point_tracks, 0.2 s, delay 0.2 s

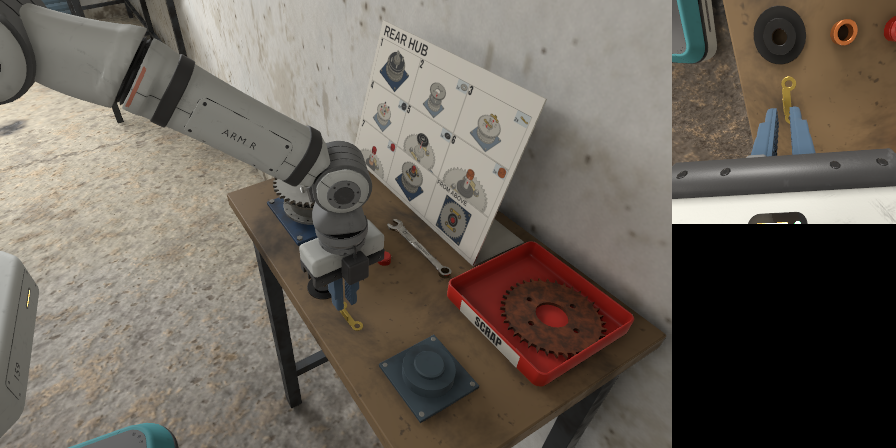R 13 113 725, 4 76 65, 87 -34 35, 12. Base. Camera 605, -4 -76 -65
0: (341.0, 238.8, 0.647)
1: (334.2, 301.2, 0.719)
2: (352.4, 292.8, 0.731)
base: (0.000, 0.000, 0.000)

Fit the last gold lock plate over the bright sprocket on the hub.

0: (341.6, 245.4, 0.656)
1: (334.8, 306.5, 0.727)
2: (352.8, 298.1, 0.739)
